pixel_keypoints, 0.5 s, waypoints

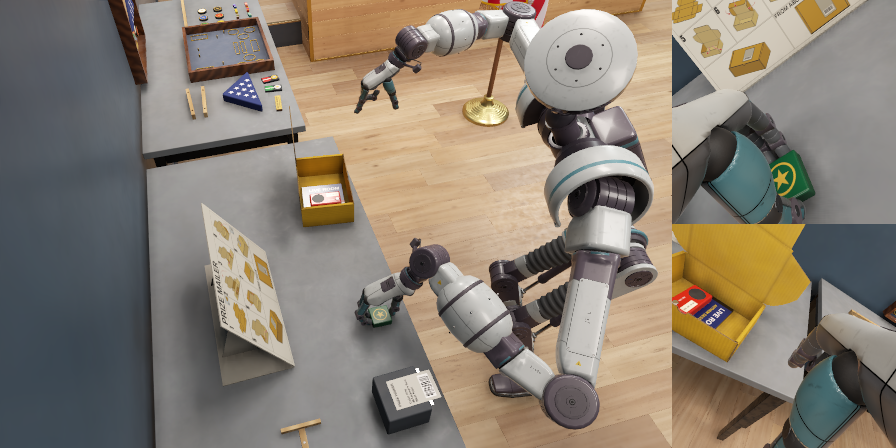R 139 -412 1901, 2 69 72, -99 11 -8, 83, tips 21 -14 152, 22 124 154, 8 54 93. L 122 252 1524, 1 69 72, 97 -17 15, 50, tips 22 -21 153, 30 -91 155, 6 -92 154. Base. Camera 1303, -2 -69 -72

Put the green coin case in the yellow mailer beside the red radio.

R539280500553323500523327500i500505498m500500501 L544565465552604466533609468t502475496i500516497m500509498 B500500500
